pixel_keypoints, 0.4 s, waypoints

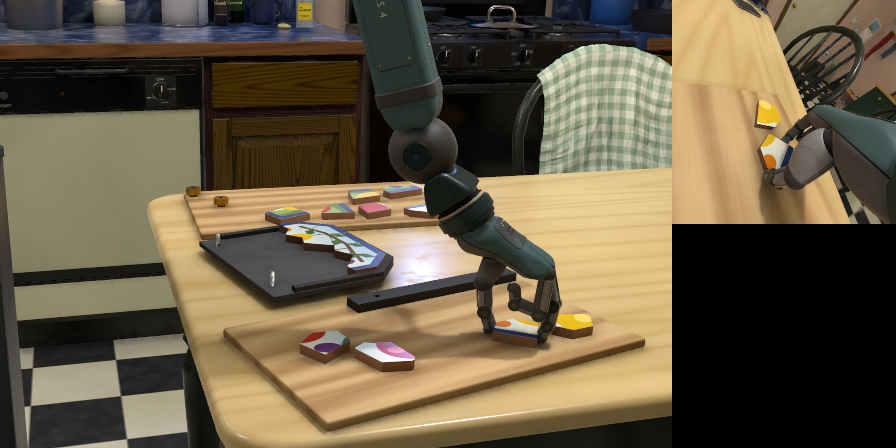R 210 119 1079, 1 93 36, 93 12 -34, 28, tips 15 17 125, 15 76 126, 7 44 67. Base. Camera 1198, 2 -96 -29

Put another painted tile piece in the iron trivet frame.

R684460493663602491692609496t500513498i501486498m500500497 B500500500
